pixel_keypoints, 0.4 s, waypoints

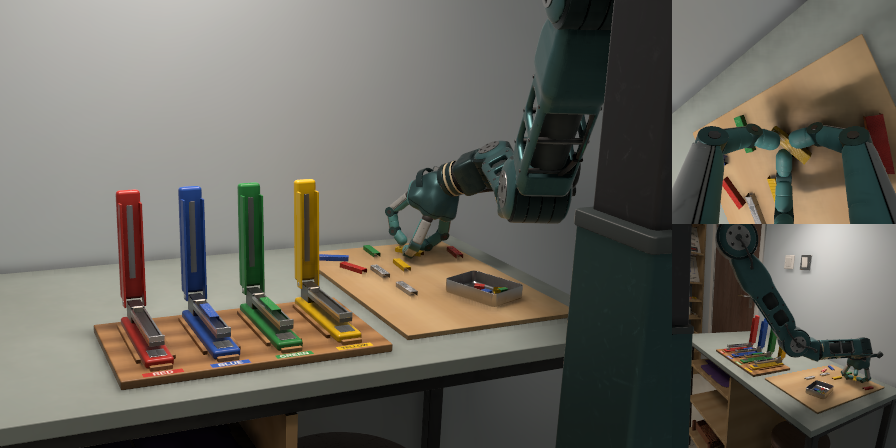R 126 46 1654, -39 80 46, 73 57 -38, 14, tips 0 -14 135, 13 8 137, -14 8 137. Base. Camera 473, 3 -97 -25

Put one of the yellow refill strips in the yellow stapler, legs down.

R597436495563511495575525496t500500500i498499499m502499499 B500500500
